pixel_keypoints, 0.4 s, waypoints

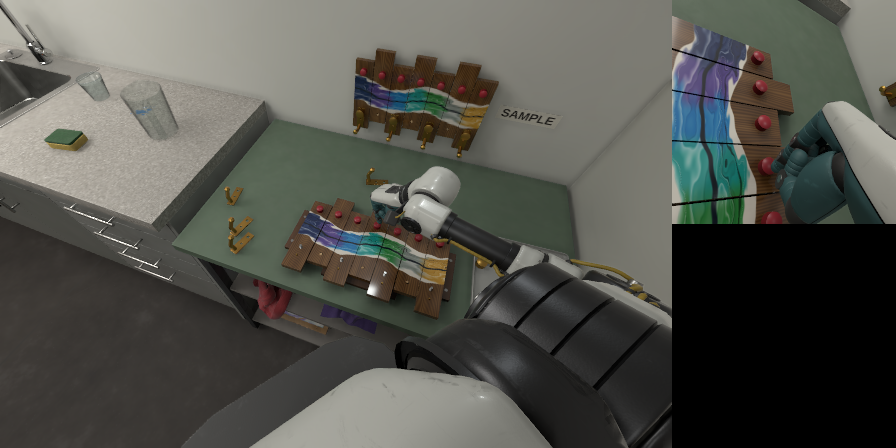R 119 -10 771, 1 58 81, -64 -62 45, 0, tips 21 44 80, 17 49 125, 6 44 74, -10 40 66, -22 39 60. Base. Head -31 54. Camera 685, 0 -59 -81

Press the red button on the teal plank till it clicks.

R549452523545500520540493520t500500500i500499500m500500500r500500500l500500501 B500500500
